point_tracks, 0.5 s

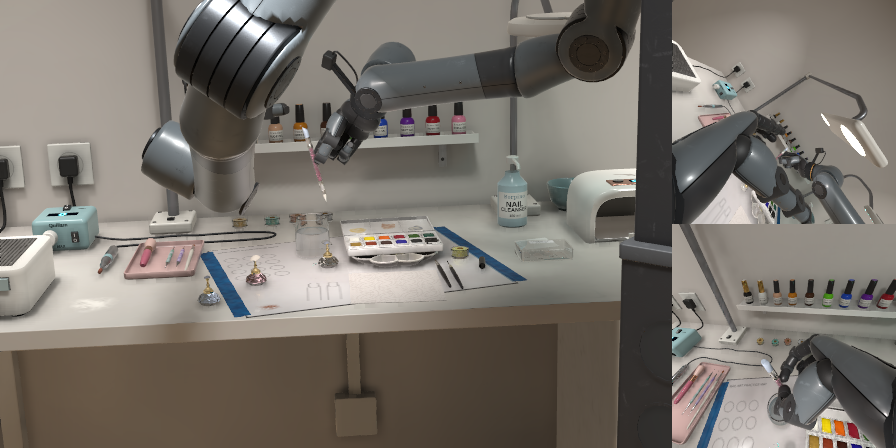R -33 -102 1776, -57 81 11, 7 -9 99, 0, tips 17 35 108, 25 53 109, 6 44 68, -13 42 61. L -114 -154 1427, 73 -27 62, 66 8 -74, 96, tips 17 13 122, 29 -106 124, 6 -107 125, -18 -107 121. Camera 497, -4 -97 -25
0: (356.4, 103.1, 1.762)
1: (315.0, 162.5, 1.766)
2: (316.0, 162.1, 1.786)
3: (0.017, 0.035, 0.108)
4: (0.025, 0.053, 0.109)
5: (0.006, 0.044, 0.068)
6: (-0.013, 0.042, 0.061)
10: (176.9, 128.4, 1.353)
11: (277.3, 109.1, 1.384)
12: (225.3, 109.1, 1.471)
13: (0.017, 0.013, 0.122)
14: (0.029, -0.106, 0.124)
15: (0.006, -0.107, 0.125)
16: (-0.018, -0.107, 0.121)

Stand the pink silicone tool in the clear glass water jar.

0: (344.5, 137.7, 1.773)
1: (303.3, 196.7, 1.777)
2: (304.5, 195.8, 1.797)
3: (0.019, 0.039, 0.106)
4: (0.024, 0.050, 0.107)
6: (-0.013, 0.041, 0.060)
10: (176.3, 128.8, 1.353)
11: (276.7, 109.3, 1.384)
12: (224.8, 109.4, 1.470)
